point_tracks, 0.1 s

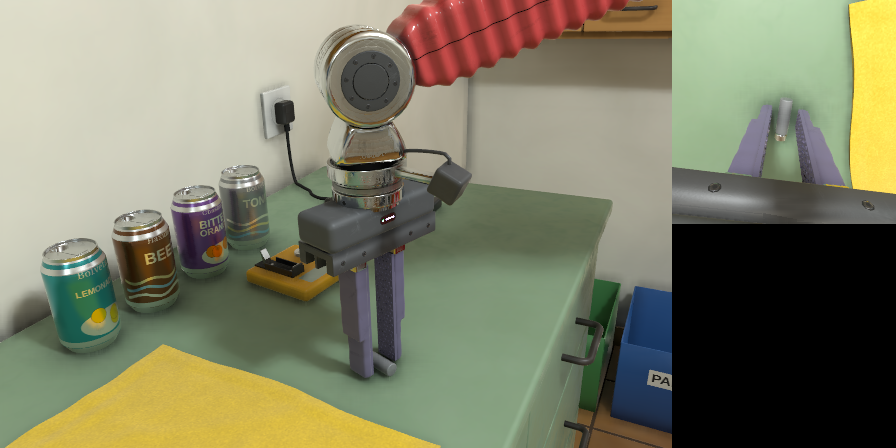R 40 129 596, 7 92 38, -76 30 -58, 28. Camera 365, -6 -92 -38
0: (369.4, 242.7, 0.550)
1: (391.6, 342.1, 0.610)
2: (357.1, 362.5, 0.582)

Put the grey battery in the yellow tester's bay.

0: (369.6, 245.5, 0.551)
1: (391.4, 344.7, 0.611)
2: (357.2, 364.8, 0.584)
